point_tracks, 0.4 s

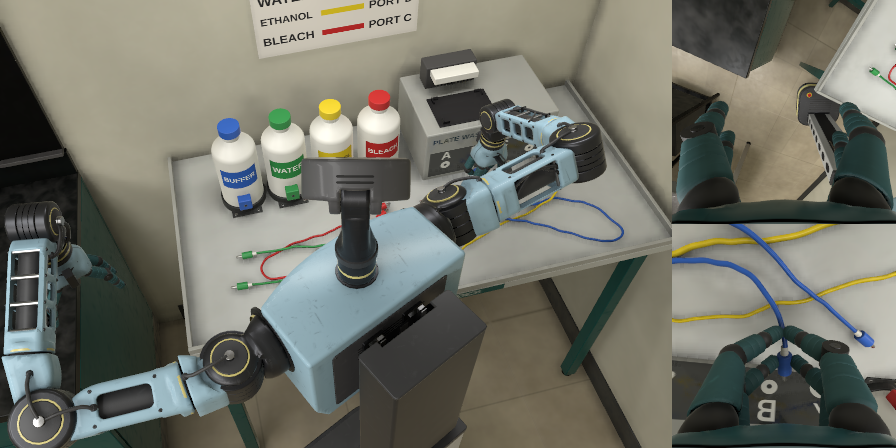R 378 -119 1654, 2 59 81, -93 31 -20, 0, tips 19 -8 131, 19 7 131, -19 14 130, -19 -13 130. L -470 133 1190, 4 61 79, 79 -51 35, 112, tips 19 66 131, 19 -66 131, -19 -66 131, -19 66 131. Base. Camera 1325, -4 -61 -79
0: (489.9, 145.2, 1.557)
1: (485.1, 175.9, 1.656)
2: (478.2, 178.2, 1.652)
3: (0.019, -0.008, 0.131)
4: (0.019, 0.007, 0.131)
5: (-0.019, 0.014, 0.130)
6: (-0.019, -0.013, 0.130)
10: (57.6, 258.1, 1.095)
11: (114.2, 275.7, 1.213)
12: (48.5, 314.5, 1.166)
13: (0.019, 0.066, 0.131)
14: (0.019, -0.066, 0.131)
15: (-0.019, -0.066, 0.131)
16: (-0.019, 0.066, 0.131)
base: (0.000, 0.000, 0.000)

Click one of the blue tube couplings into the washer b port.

0: (490.5, 145.3, 1.580)
1: (486.3, 175.7, 1.678)
2: (479.1, 177.2, 1.676)
3: (0.019, 0.025, 0.107)
4: (0.019, -0.037, 0.091)
5: (-0.019, -0.030, 0.096)
6: (-0.019, 0.030, 0.096)
10: (57.7, 257.9, 1.095)
11: (114.3, 275.6, 1.213)
12: (48.6, 314.3, 1.167)
